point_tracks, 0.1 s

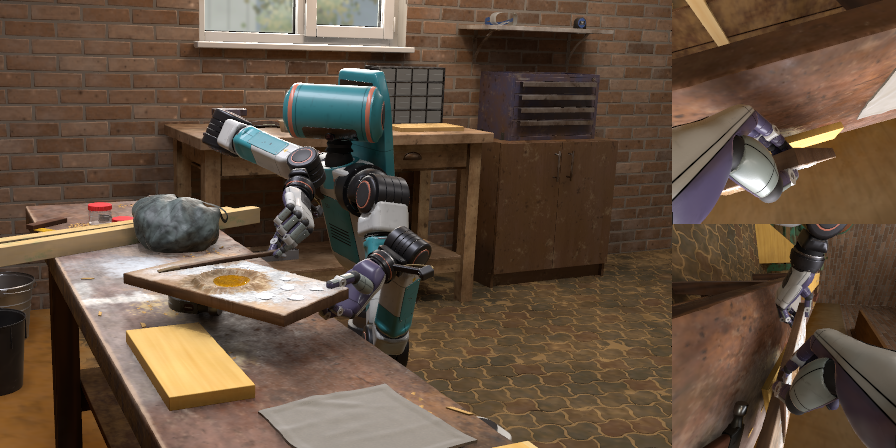R -122 52 1702, -65 72 -25, 54 19 -82, 0, tips 16 44 121, 16 64 122, 6 37 83, -8 29 71, -17 30 62. L -13 124 1507, -59 -14 -79, 42 -89 -16, 17, tips 13 -30 121, 21 -60 122, 4 -65 123, -13 -69 119, -28 -69 108. Camera 525, 3 -98 -21
0: (313.0, 205.9, 1.733)
1: (270.8, 248.3, 1.710)
2: (275.7, 250.6, 1.694)
3: (0.016, 0.044, 0.121)
4: (0.016, 0.064, 0.122)
5: (0.006, 0.037, 0.083)
6: (-0.008, 0.029, 0.071)
7: (-0.017, 0.030, 0.062)
10: (366.7, 298.8, 1.602)
11: (332.2, 284.8, 1.504)
12: (323.4, 303.4, 1.509)
13: (0.013, -0.030, 0.121)
14: (0.021, -0.060, 0.122)
15: (0.004, -0.065, 0.123)
16: (-0.013, -0.069, 0.119)
17: (-0.028, -0.069, 0.108)

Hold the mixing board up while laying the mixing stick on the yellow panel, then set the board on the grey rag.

0: (312.9, 204.2, 1.733)
1: (270.7, 246.6, 1.710)
2: (275.6, 248.8, 1.694)
3: (0.022, 0.081, 0.093)
4: (0.024, 0.022, 0.101)
5: (0.006, 0.035, 0.079)
6: (-0.008, 0.028, 0.067)
7: (-0.016, 0.031, 0.059)
10: (366.0, 298.5, 1.602)
11: (330.7, 287.6, 1.504)
12: (325.2, 298.1, 1.508)
13: (0.029, -0.074, 0.092)
14: (0.020, -0.049, 0.118)
15: (0.004, -0.052, 0.118)
16: (-0.013, -0.060, 0.117)
17: (-0.032, -0.062, 0.108)
